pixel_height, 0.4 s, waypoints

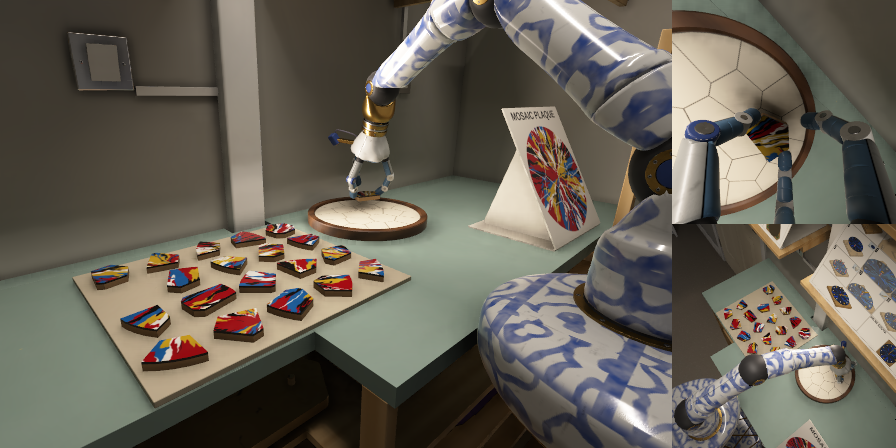R 71 229 968, -12 95 29, 62 -16 77, 56, tips 0 -38 147, 26 15 145, -34 21 147. Base. Camera 294, 0 32 95, 100 -1 0

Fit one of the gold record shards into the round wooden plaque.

R362187062501500500485t500507499i500500500m506491498 B500500500
